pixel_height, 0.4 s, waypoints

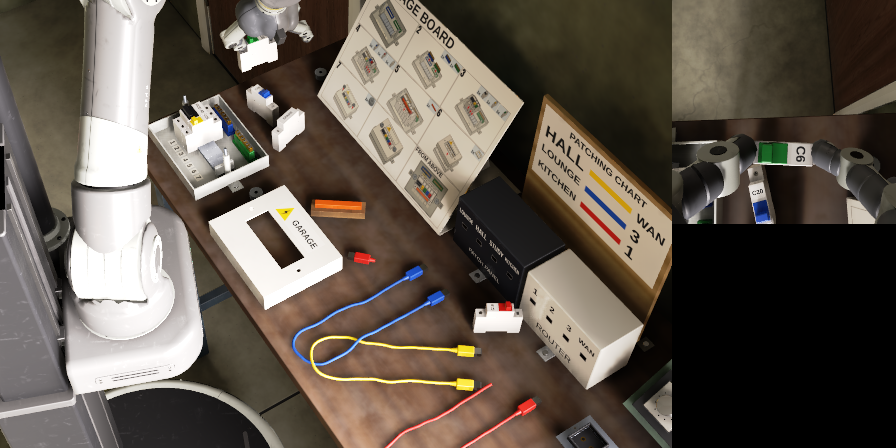R -150 1367 1524, -21 88 43, 89 -1 46, 40, tips 0 -33 176, 30 95 176, 0 30 178, -30 95 176. Camera 1521, 0 79 62, 100 0 0

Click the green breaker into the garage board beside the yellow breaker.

R221067170499494501485t500512497i500500500m500482495r500500500
